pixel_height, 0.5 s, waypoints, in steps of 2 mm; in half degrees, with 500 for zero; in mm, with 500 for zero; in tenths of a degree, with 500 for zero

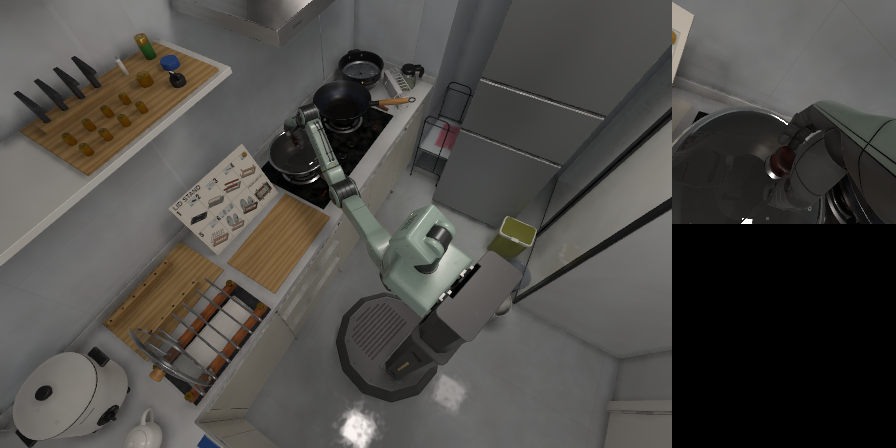R -225 1099 1088, 0 100 0, -58 0 82, 64, tips 19 14 149, 31 98 150, 8 98 150, -14 48 79. Base. Camera 2106, -3 87 50, 100 3 0

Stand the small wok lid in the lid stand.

R295139504500500500483t500509500i500490500m500490500r500500500
